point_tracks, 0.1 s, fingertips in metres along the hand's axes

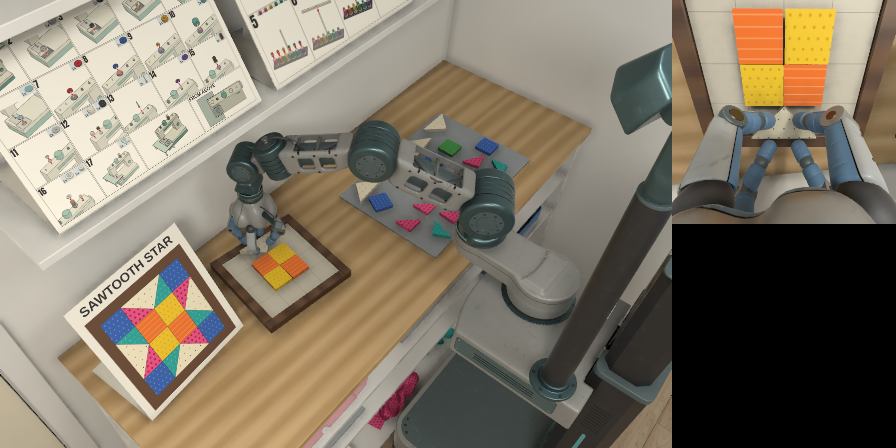R -194 39 1525, 0 65 76, -100 -5 4, 38, tips 0 -29 157, 29 0 158, 0 28 157, -28 0 157. Base. Camera 1229, -1 -65 -76
0: (251.5, 205.9, 1.434)
1: (268.1, 239.1, 1.524)
2: (245.1, 238.0, 1.526)
3 thumb: (0.000, -0.029, 0.157)
4 index: (0.029, 0.000, 0.158)
5 middle: (0.000, 0.028, 0.157)
6 ring: (-0.028, 0.000, 0.157)
base: (0.000, 0.000, 0.000)

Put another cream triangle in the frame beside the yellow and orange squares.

0: (254.2, 200.4, 1.430)
1: (272.4, 234.2, 1.519)
2: (245.9, 232.9, 1.522)
3 thumb: (0.000, -0.032, 0.157)
4 index: (0.032, 0.000, 0.158)
5 middle: (0.000, 0.033, 0.157)
6 ring: (-0.033, 0.000, 0.157)
